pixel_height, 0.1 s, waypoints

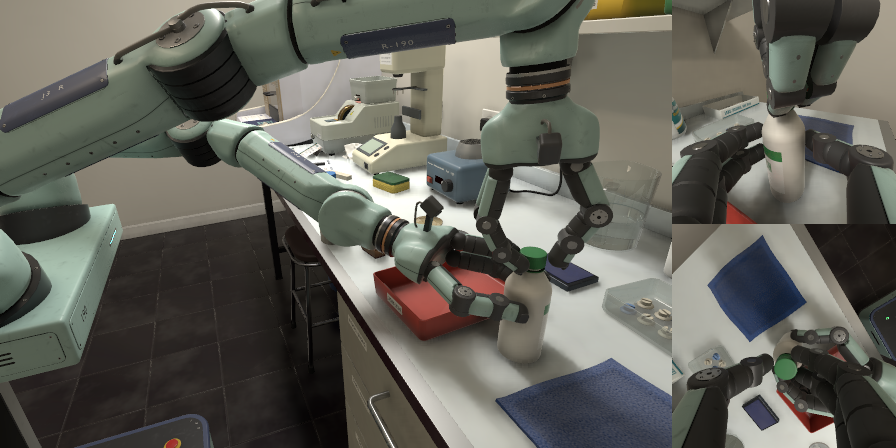R 221 246 440, 10 99 -5, -94 11 32, 24, tips 0 -25 177, 15 18 178, -15 25 178. L 215 314 450, 77 19 -61, -62 0 -78, 45, tips 0 35 176, 15 -33 178, -15 -33 178. Camera 401, -3 41 91, 100 6 0

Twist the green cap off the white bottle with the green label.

R536250156500470500498t500500500i500495500m500500500 L519295086500499500486t500478493i500516496m500518495
